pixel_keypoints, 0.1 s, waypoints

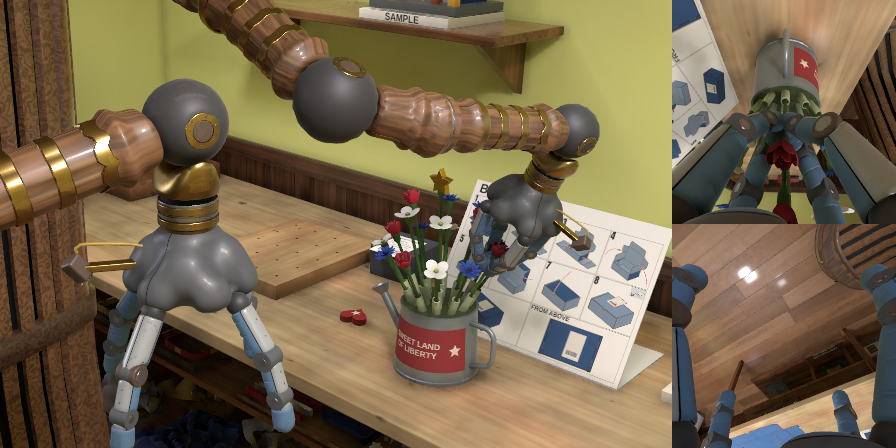R -148 170 968, -2 94 34, 49 -28 82, 195, tips 0 -110 179, 109 0 179, 0 109 179, -109 0 179. L 261 67 1559, -33 73 59, -1 63 -78, 0, tips 0 9 179, 10 0 180, -1 -10 180, -10 0 179. Camera 816, 2 -94 -34

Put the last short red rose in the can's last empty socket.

R355583500289813500416680500 L683484501652568501650556501t499491495i490499494m500515491r513500493
